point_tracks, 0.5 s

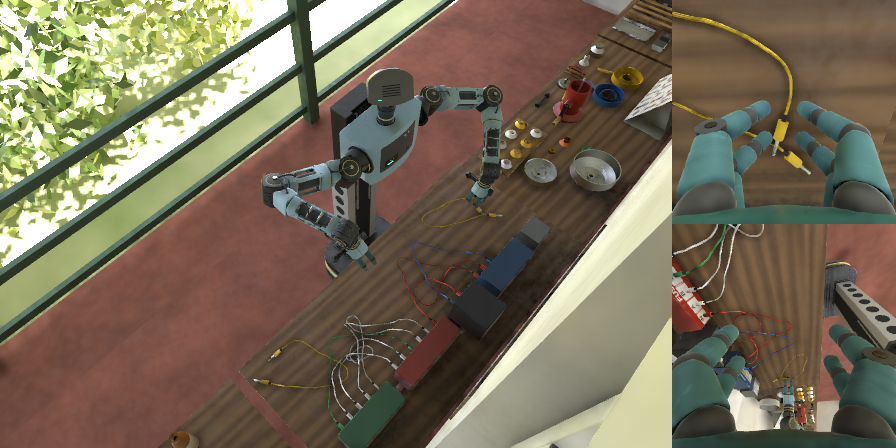R 85 107 1648, 26 37 89, -59 -67 45, 89, tips 19 -52 131, 19 52 131, -19 52 131, -19 -52 131. L 620 -104 2091, 1 50 87, 74 -58 32, 25, tips 19 21 131, 19 -21 131, -19 -21 131, -19 21 131. Base. Camera 2594, -5 -53 -85
0: (351.7, 242.3, 1.541)
1: (369.3, 265.0, 1.624)
2: (350.2, 243.1, 1.673)
3: (0.019, -0.052, 0.131)
4: (0.019, 0.052, 0.131)
5: (-0.019, 0.052, 0.131)
6: (-0.019, -0.052, 0.131)
10: (482.6, 184.1, 1.987)
11: (478.9, 196.6, 2.098)
12: (472.2, 202.4, 2.083)
13: (0.019, 0.021, 0.131)
14: (0.019, -0.021, 0.131)
15: (-0.019, -0.021, 0.131)
16: (-0.019, 0.021, 0.131)
base: (0.000, 0.000, 0.000)

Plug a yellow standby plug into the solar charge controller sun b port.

0: (351.8, 242.3, 1.541)
1: (369.4, 265.1, 1.623)
2: (350.2, 243.1, 1.673)
4: (0.019, 0.053, 0.131)
10: (482.1, 186.7, 2.003)
11: (479.4, 199.5, 2.113)
12: (471.2, 203.9, 2.103)
14: (0.019, -0.021, 0.132)
